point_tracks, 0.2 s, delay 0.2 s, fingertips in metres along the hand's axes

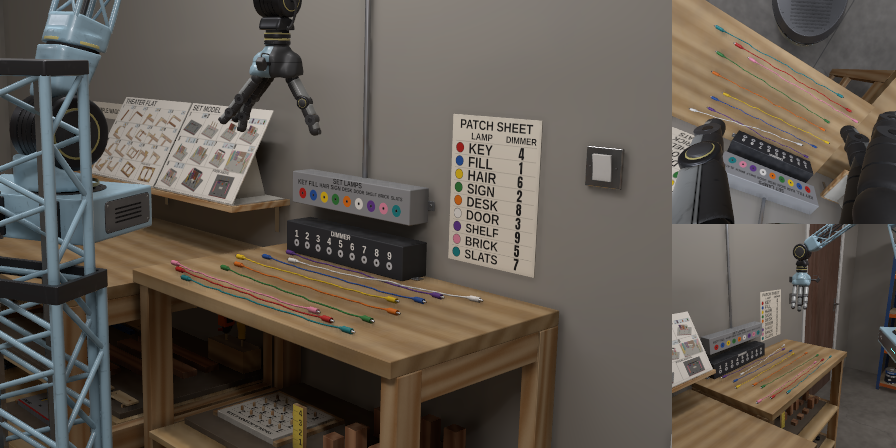R -133 -226 2089, -1 98 19, -93 -8 37, 152, tips 0 -93 176, 30 122 160, 0 90 178, -30 122 160. Base. Camera 573, 1 -98 -19
0: (276.4, 70.0, 2.066)
1: (311.1, 125.1, 2.057)
2: (242.7, 121.9, 2.121)
3 thumb: (0.000, -0.093, 0.176)
4 index: (0.030, 0.122, 0.160)
5 middle: (0.000, 0.090, 0.178)
6 ring: (-0.030, 0.122, 0.160)
base: (0.000, 0.000, 0.000)

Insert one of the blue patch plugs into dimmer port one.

0: (276.8, 73.9, 2.094)
1: (310.3, 128.1, 2.098)
2: (243.9, 125.0, 2.142)
3 thumb: (0.000, -0.083, 0.176)
4 index: (0.030, 0.125, 0.157)
5 middle: (0.000, 0.081, 0.178)
6 ring: (-0.030, 0.125, 0.157)
base: (0.000, 0.000, -0.001)
